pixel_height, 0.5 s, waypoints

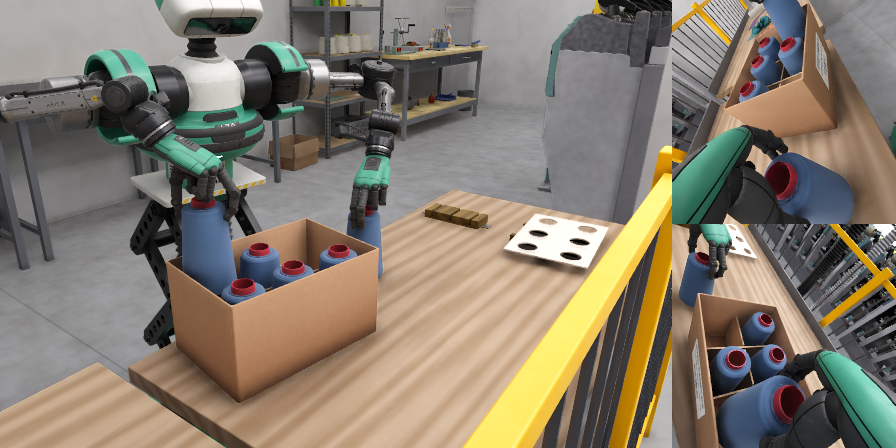R -224 320 872, -1 100 -1, 100 1 -5, 67, tips 15 6 125, 24 88 125, 6 89 125, -10 42 56, -22 42 51. L 65 441 1170, 0 100 0, 31 0 95, 79, tips 15 0 125, 24 -94 126, 6 -93 125, -10 -40 66, -21 -39 60. Base. Camera 597, 0 37 93, 100 0 0

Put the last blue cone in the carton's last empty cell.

R205239221502501499486t501527498i499487500m500486498r500500500l501499501 L363215154500499500493t500497500i500506500m500502500r500500500l499500500 B500500500
